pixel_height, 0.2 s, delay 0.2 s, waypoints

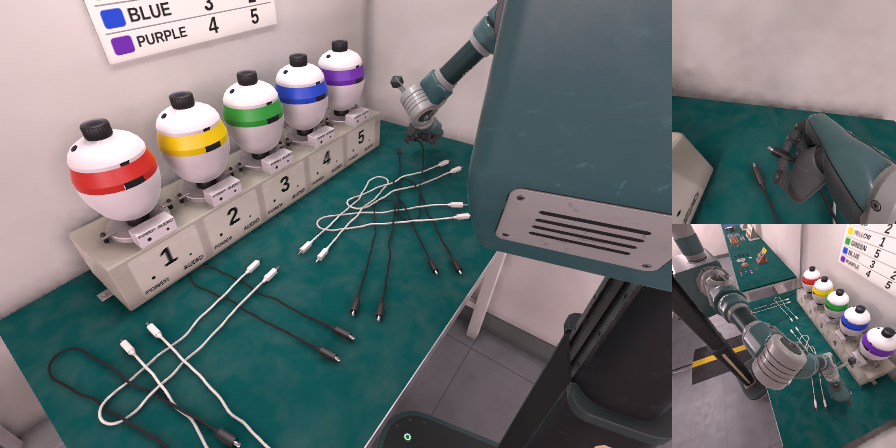R 213 495 1001, -26 89 38, 82 0 57, 1, tips 18 34 106, 19 57 107, 6 44 65, -9 41 58, -21 40 53. Base. Camera 538, -2 62 78, 100 3 0

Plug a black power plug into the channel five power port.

R412139046500500500499t501508497i501491496m500501498r500501499l500501499 B500500500
